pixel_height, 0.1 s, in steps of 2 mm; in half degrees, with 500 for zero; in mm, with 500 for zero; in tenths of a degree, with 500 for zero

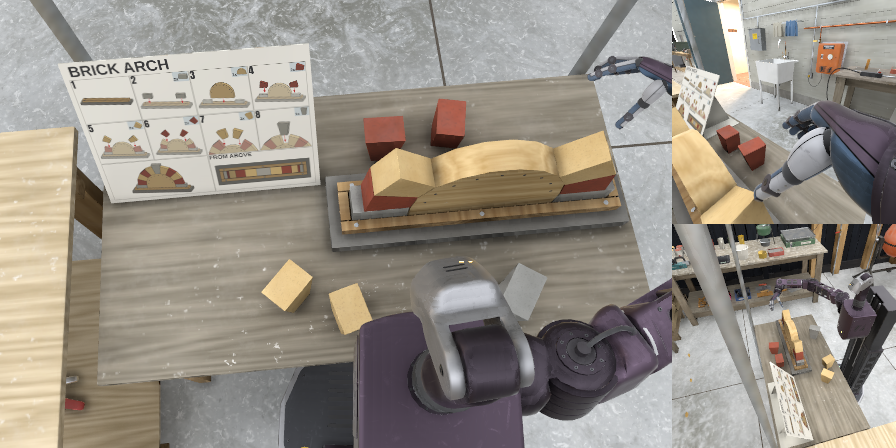R 441 843 498, -67 72 -19, -43 -17 89, 76, tips 13 -5 105, 17 84 106, 3 84 106, -10 84 102, -23 82 89. Base. Camera 1873, 0 95 32, 100 0 0

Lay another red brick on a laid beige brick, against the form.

R586085516511485489499t500500500m500500500r500500500l500502500 B500500500
